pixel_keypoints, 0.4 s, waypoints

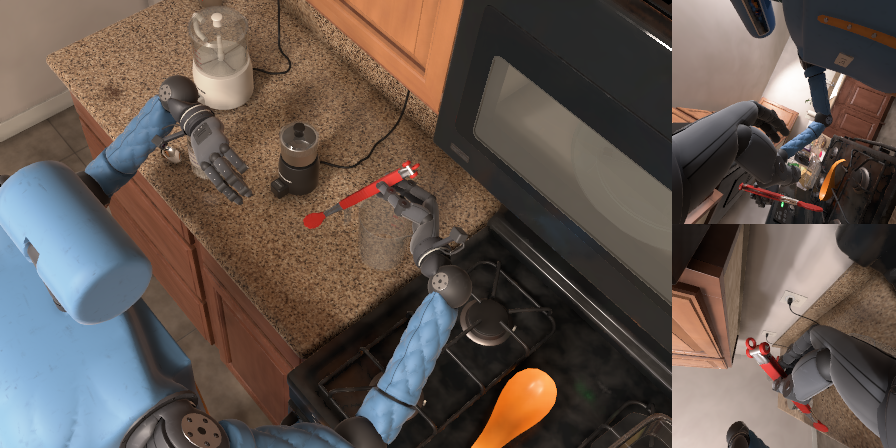R 93 -70 1402, -78 -62 13, 46 -41 79, 8, tips 16 31 123, 24 55 125, 6 56 125, -13 52 121. L -171 -62 1421, 64 72 26, -9 -27 96, 50, tips 17 -14 124, 27 -80 124, 6 -80 124, -13 -40 67. Camera 1484, 4 -55 -83

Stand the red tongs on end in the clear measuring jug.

R621481474565426496571419489t505535484i498477490m500489495r500494497 L359374500405441500404455500t500500500i500500500m500500500r500500500
